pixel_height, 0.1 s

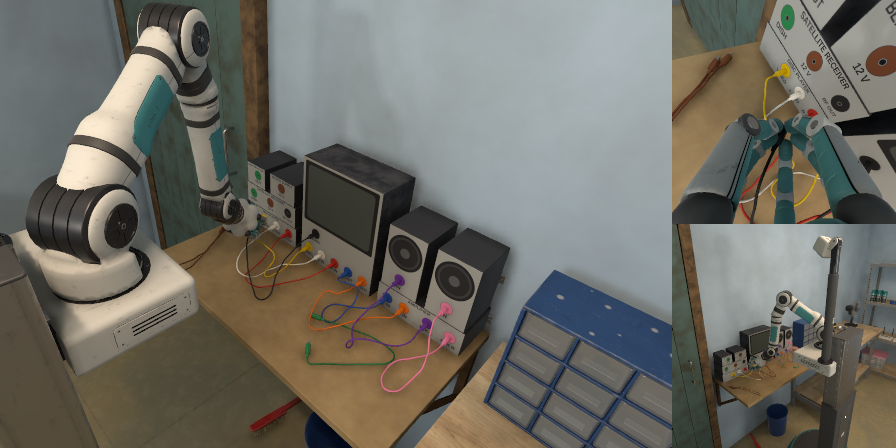R -199 733 1084, 20 69 70, 85 23 -47, 16, tips 0 -16 147, 15 -5 147, 10 13 147, -7 14 146, -13 -7 146. Base. Camera 853, 4 55 83, 100 -7 0

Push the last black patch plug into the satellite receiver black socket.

R261219129501522499485i500500500m500500500r499484493l506513494 B500500500
